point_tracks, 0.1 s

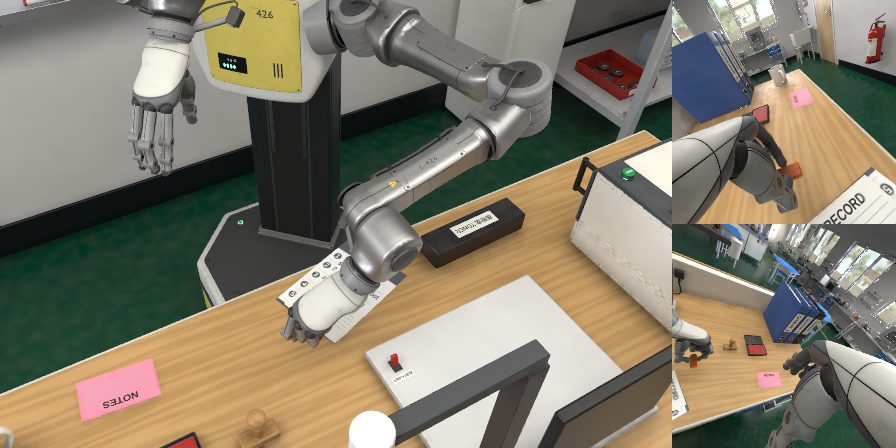R -239 -127 980, 0 70 72, -28 69 -67, 104, tips 9 -10 133, 25 112 135, 7 113 135, -11 113 131. L -46 176 1069, -15 55 82, 78 -44 44, 5, tips 17 -35 123, 18 -65 124, 7 -49 67, -11 -47 60. Camera 957, 0 -70 -71
0: (163.2, 71.2, 0.894)
1: (195.1, 116.2, 1.022)
2: (159.1, 165.1, 0.939)
3: (0.009, -0.010, 0.133)
4: (0.025, 0.112, 0.135)
5: (0.007, 0.113, 0.135)
6: (-0.011, 0.113, 0.131)
10: (316.2, 295.5, 0.970)
11: (313.5, 325.0, 1.074)
12: (301.1, 332.9, 1.063)
13: (0.017, -0.035, 0.123)
14: (0.018, -0.065, 0.124)
15: (0.007, -0.049, 0.067)
16: (-0.011, -0.047, 0.060)

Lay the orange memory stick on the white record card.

0: (163.2, 70.7, 0.894)
1: (195.1, 115.7, 1.022)
2: (159.1, 164.7, 0.939)
10: (318.0, 278.2, 1.016)
11: (311.5, 309.4, 1.118)
12: (303.1, 315.9, 1.108)
13: (0.017, -0.044, 0.119)
14: (0.019, -0.057, 0.120)
15: (0.007, -0.048, 0.068)
